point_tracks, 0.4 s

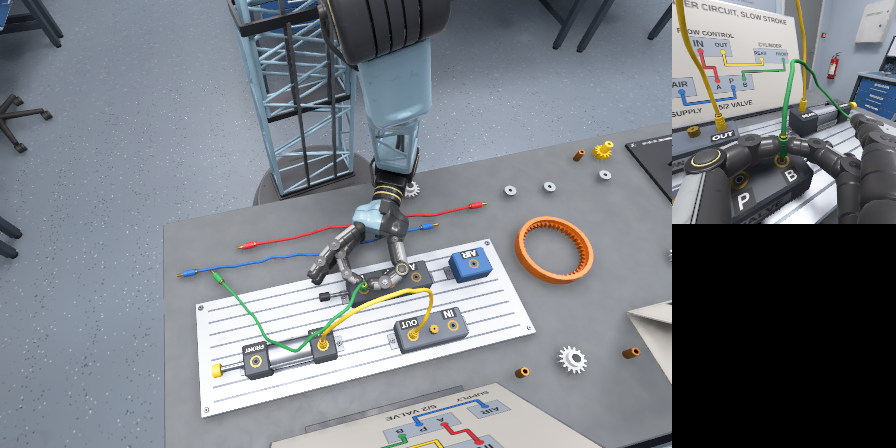R 53 119 742, -28 91 -30, -96 -24 16, 4, tips 0 -15 158, 30 95 176, 0 12 161, -30 95 176. Base. Camera 781, -2 -51 -86
0: (377.9, 228.0, 0.778)
1: (368.4, 286.3, 0.740)
2: (356.6, 283.1, 0.744)
3: (0.000, -0.015, 0.158)
4: (0.030, 0.095, 0.176)
5: (0.000, 0.012, 0.161)
6: (-0.030, 0.095, 0.176)
base: (0.000, 0.000, 0.000)

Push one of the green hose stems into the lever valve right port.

0: (378.6, 226.7, 0.783)
1: (368.4, 284.4, 0.745)
2: (358.4, 281.7, 0.749)
3: (0.000, 0.003, 0.145)
5: (0.000, -0.018, 0.138)
